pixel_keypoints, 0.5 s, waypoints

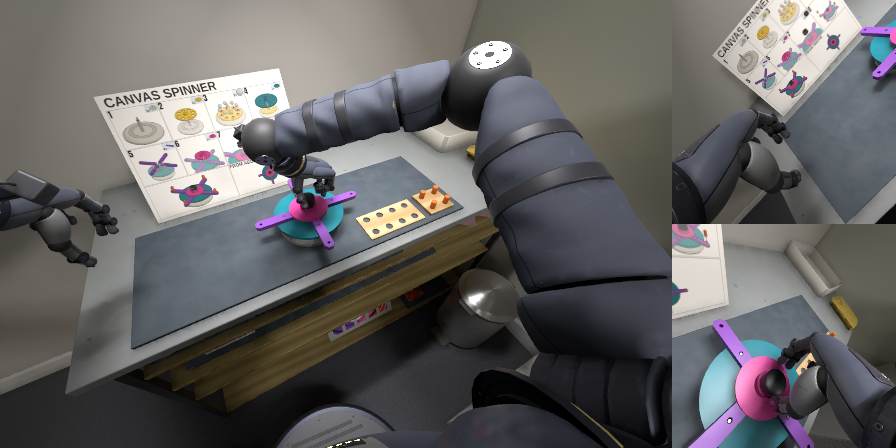R -57 -67 610, 1 67 74, 65 -57 51, 45, tips 10 15 124, 24 75 125, 6 76 126, -10 40 66, -22 39 60. L -387 31 408, 0 68 74, 20 72 -66, 49, tips 15 -15 125, 24 -79 125, 7 -79 126, -10 -41 66, -21 -39 59. Base. Camera 1356, 0 -68 -74

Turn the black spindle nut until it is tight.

R467377552466452544477432545t507501501i500500500m500500500r500500499l501500499 L197439502252554497271502505t500500500i500501500r500500499l500499499 B500500500
